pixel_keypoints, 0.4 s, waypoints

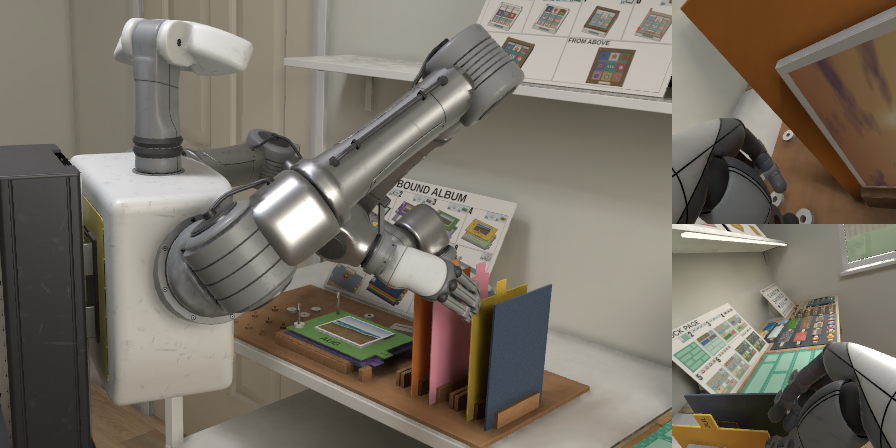R 200 118 1415, 57 51 64, 67 16 -72, 13, tips 16 36 134, 25 65 135, 6 65 135, -11 66 132. L 254 218 1704, -3 97 26, -98 -7 16, 11, tips 17 -32 123, 18 -70 124, 7 -47 80, -11 -44 71. Base. Camera 697, 3 -97 -26

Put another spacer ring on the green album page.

R587556500t500500500i500500499m500500500 L635612508621699508640701508t500500500i500500500m500500500r500500499 B500500500
